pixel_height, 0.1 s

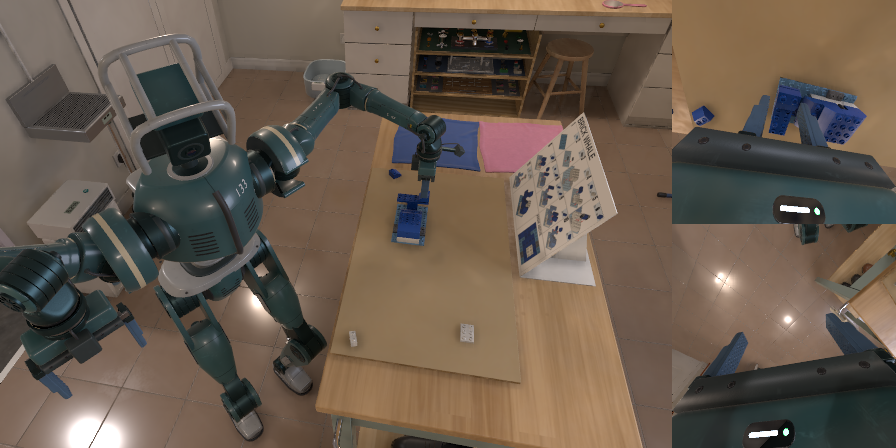R -392 630 338, 0 100 0, 73 0 68, 110. L 219 909 1028, 0 100 0, -19 0 -98, 40. Base. Camera 1008, -4 71 70, 100 5 0

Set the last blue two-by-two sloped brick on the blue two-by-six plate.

R102362378 L419177114500485500500 B500500500
